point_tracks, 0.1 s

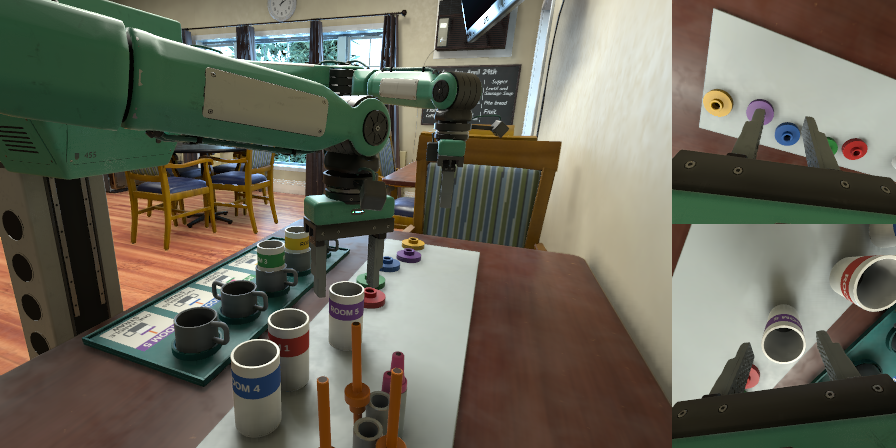R 15 80 522, -2 96 29, -92 10 -39, 70. L 224 -51 778, -2 96 28, -23 27 -93, 42. Base. Camera 326, 2 -96 -28
0: (348.9, 196.0, 0.487)
1: (374.5, 276.0, 0.539)
2: (315.7, 286.2, 0.505)
10: (450.2, 138.4, 0.744)
11: (444.7, 201.3, 0.749)
12: (443.6, 195.0, 0.807)
base: (0.000, 0.000, 0.000)

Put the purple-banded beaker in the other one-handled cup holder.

0: (349.1, 214.8, 0.494)
1: (374.5, 291.9, 0.547)
2: (316.5, 303.1, 0.512)
10: (450.4, 138.6, 0.744)
11: (444.9, 201.5, 0.749)
12: (443.8, 195.2, 0.807)
